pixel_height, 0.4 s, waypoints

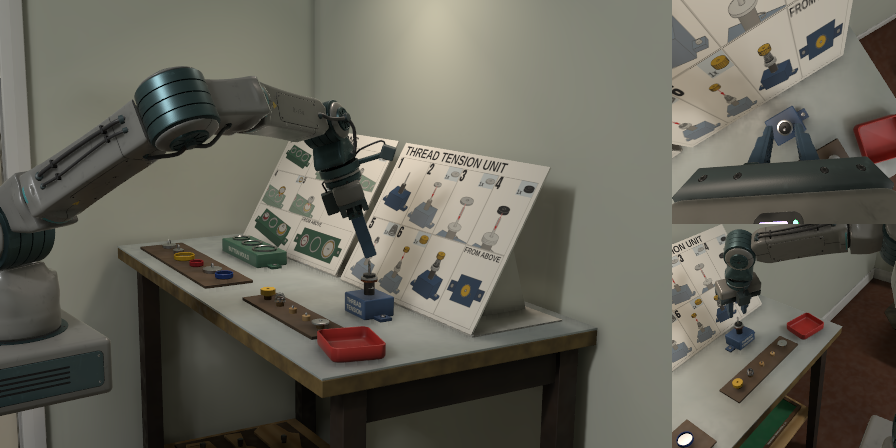R 56 351 1620, 34 94 3, 5 1 -100, 30. Camera 469, 0 19 98, 100 0 0

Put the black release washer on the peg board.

R369267081500500500500
